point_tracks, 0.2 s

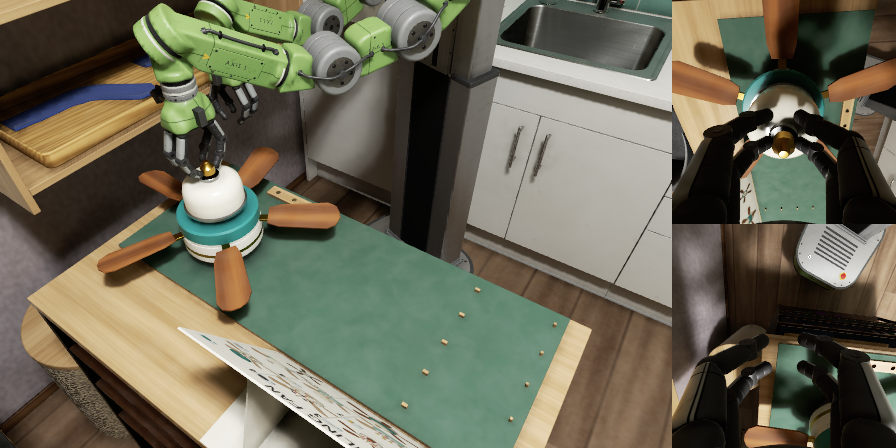R -250 -277 1237, 3 72 69, 89 29 -35, 31, tips 18 -24 146, 18 23 146, -18 23 146, -18 -23 146. L -263 -118 957, 3 72 69, 64 -55 54, 22, tips 18 18 147, 18 -20 147, -18 -20 147, -18 20 147. Base. Camera 786, -3 -72 -69
0: (226.8, 67.9, 1.154)
1: (227.3, 110.5, 1.246)
2: (244.0, 114.9, 1.228)
3: (0.018, -0.024, 0.146)
4: (0.018, 0.023, 0.146)
5: (-0.018, 0.023, 0.146)
6: (-0.018, -0.023, 0.146)
10: (184.6, 108.0, 0.874)
11: (208.2, 157.3, 0.968)
12: (191.2, 167.7, 0.946)
13: (0.018, 0.018, 0.147)
14: (0.018, -0.020, 0.147)
15: (-0.018, -0.020, 0.147)
16: (-0.018, 0.020, 0.147)
base: (0.000, 0.000, 0.000)

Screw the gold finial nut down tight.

0: (226.9, 67.8, 1.154)
1: (227.4, 110.5, 1.246)
2: (244.1, 114.9, 1.228)
10: (187.0, 107.3, 0.876)
11: (208.6, 158.6, 0.966)
12: (194.4, 165.1, 0.952)
13: (0.018, 0.013, 0.145)
14: (0.018, -0.008, 0.143)
15: (-0.018, -0.010, 0.143)
16: (-0.018, 0.009, 0.143)
